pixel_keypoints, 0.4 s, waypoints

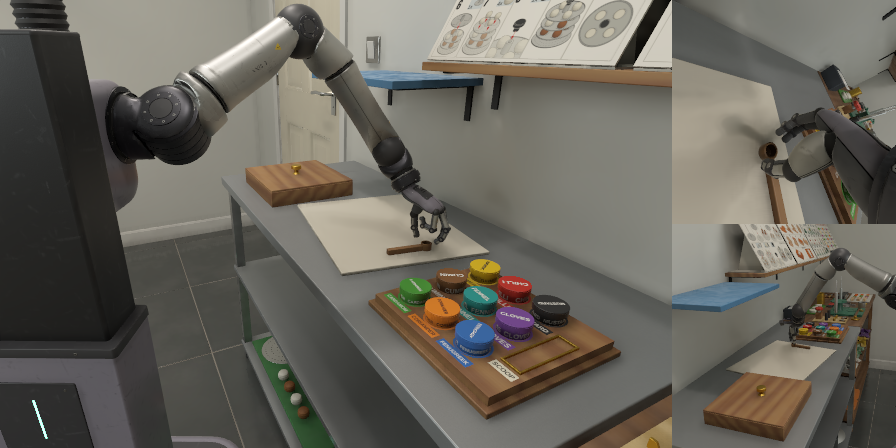R 199 25 927, 0 92 38, 83 21 -51, 36, tips 13 15 104, 20 64 106, 5 64 105, -8 34 56. Base. Camera 416, 0 -92 -38

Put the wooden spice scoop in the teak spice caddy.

R593447505576520506603530503t500500500i500500500m500500500r500500500 B500500500
